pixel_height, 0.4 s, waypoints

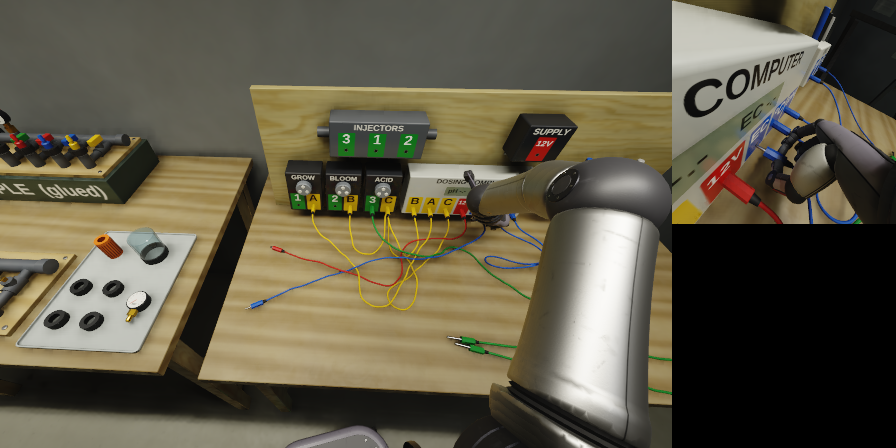R 399 548 504, -6 90 44, 100 7 -2, 2, tips 15 28 91, 17 47 92, 6 38 52, -8 37 47. Base. Head -12 48. Camera 602, 0 74 67, 100 0 0

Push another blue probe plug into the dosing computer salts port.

R480219056500500500498t503516491i501485489m500500500r500500500 B500500500
